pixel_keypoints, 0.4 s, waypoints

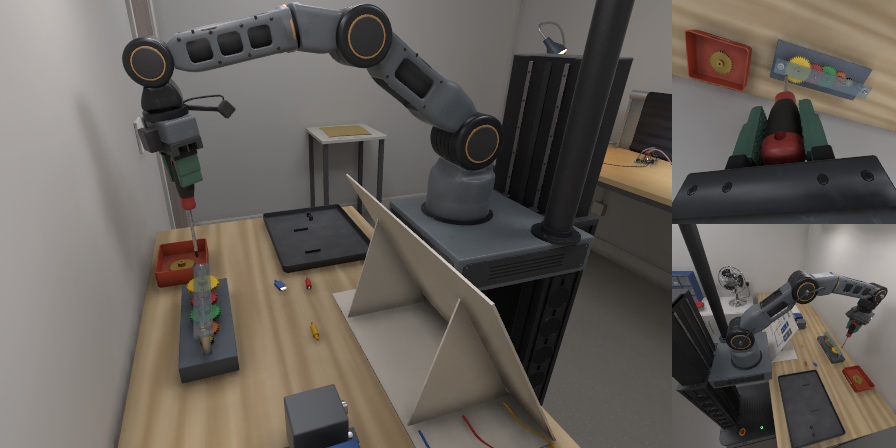R -267 -87 702, 10 86 50, 70 30 -65, 31. Base. Camera 498, -1 -90 -43

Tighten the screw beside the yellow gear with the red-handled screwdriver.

R330322514347421498353424530 B500500500
